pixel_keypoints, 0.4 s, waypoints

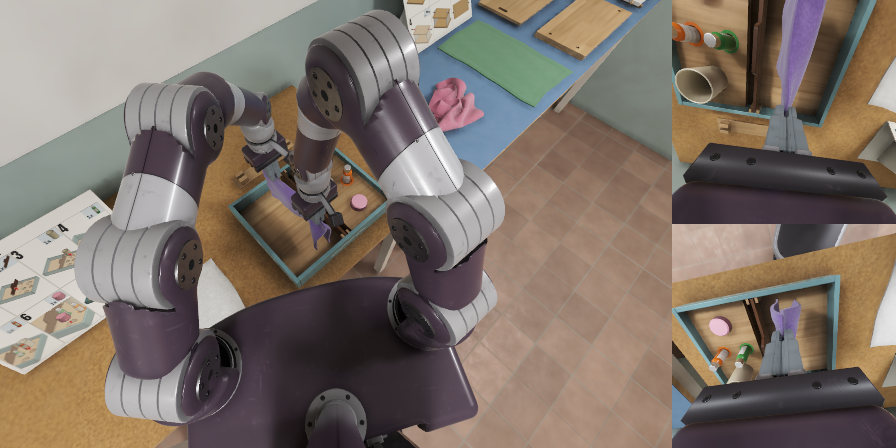R -47 -18 763, -1 44 90, -73 61 -30, 4. L -167 -133 818, 1 43 90, -73 62 -29, 4. Base. Camera 879, 0 -44 -90

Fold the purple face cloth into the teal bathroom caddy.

R477450500483485499477491502 L427379500434427502439421499 B500500500
